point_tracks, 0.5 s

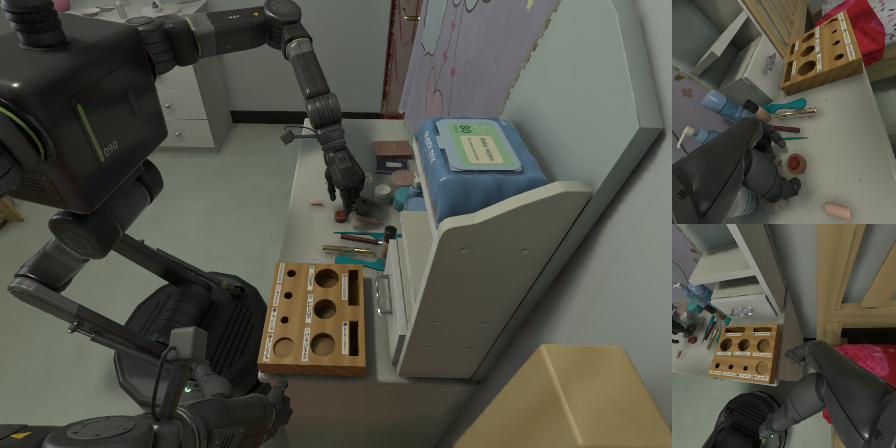R -125 200 469, -26 -7 96, 87 42 26, 96, tips 15 -12 123, 21 106 124, 4 106 125, -13 107 122, -28 104 102. L 9 -49 883, 0 70 71, -49 -62 61, 33, tips 15 -13 124, 15 -79 125, 6 -43 74, -10 -40 66, -22 -39 59. Base. Camera 639, 0 -71 -71
0: (240.3, 433.5, 0.353)
1: (196.8, 361.5, 0.453)
2: (279.9, 388.7, 0.484)
3: (0.015, -0.012, 0.123)
4: (0.021, 0.106, 0.124)
5: (0.004, 0.106, 0.125)
6: (-0.013, 0.107, 0.122)
7: (-0.028, 0.104, 0.102)
10: (339.4, 163.4, 0.797)
11: (333.6, 197.1, 0.899)
12: (344.2, 209.7, 0.866)
13: (0.015, -0.013, 0.124)
14: (0.015, -0.079, 0.125)
15: (0.006, -0.043, 0.074)
16: (-0.010, -0.040, 0.066)
17: (-0.022, -0.039, 0.059)
base: (0.000, 0.000, 0.000)

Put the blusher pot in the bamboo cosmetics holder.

0: (239.8, 440.4, 0.354)
1: (195.8, 365.5, 0.453)
2: (279.0, 392.0, 0.485)
10: (339.2, 165.3, 0.801)
11: (333.6, 198.8, 0.903)
12: (344.1, 211.6, 0.870)
14: (0.015, -0.080, 0.125)
15: (0.006, -0.043, 0.075)
17: (-0.021, -0.039, 0.059)
